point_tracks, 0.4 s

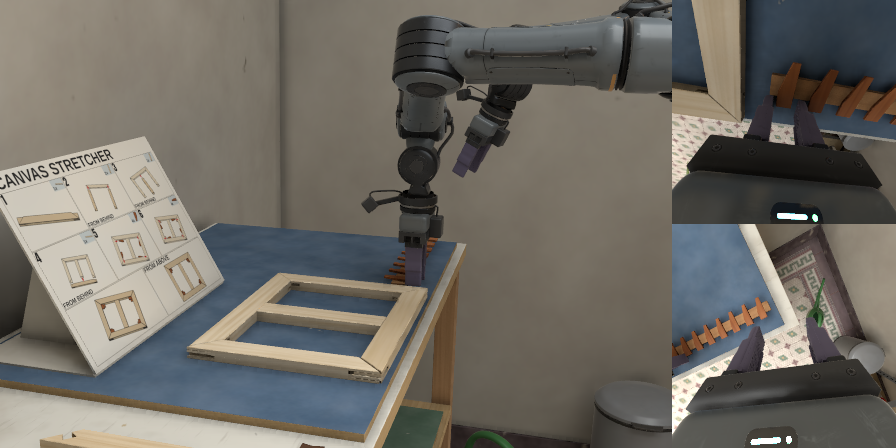R 285 -124 1666, -37 82 44, 52 -20 83, 60. L 145 95 1397, -1 97 24, 28 -23 93, 31. Base. Camera 460, 1 -97 -24
0: (490.7, 118.1, 1.614)
1: (458.3, 169.0, 1.633)
2: (472.2, 163.8, 1.699)
10: (416.5, 211.0, 1.369)
11: (416.9, 270.8, 1.421)
12: (411.7, 278.9, 1.373)
base: (0.000, 0.000, 0.000)

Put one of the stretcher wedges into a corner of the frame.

0: (490.7, 118.1, 1.614)
1: (458.4, 169.0, 1.633)
2: (472.3, 163.8, 1.699)
10: (417.0, 211.2, 1.368)
11: (416.9, 271.5, 1.418)
12: (412.7, 278.6, 1.376)
